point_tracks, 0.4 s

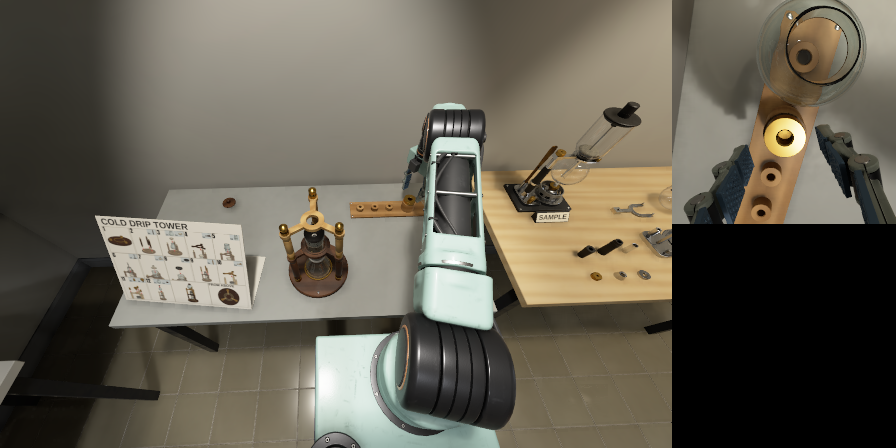R 293 -126 1001, 0 58 81, 53 69 -49, 66. Base. Camera 1575, 0 -58 -82
0: (420.2, 166.1, 0.903)
1: (404.3, 183.0, 1.022)
2: (419.5, 197.1, 0.980)
base: (0.000, 0.000, 0.000)

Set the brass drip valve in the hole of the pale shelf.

0: (417.6, 173.1, 0.928)
1: (402.7, 188.5, 1.048)
2: (417.2, 202.7, 1.005)
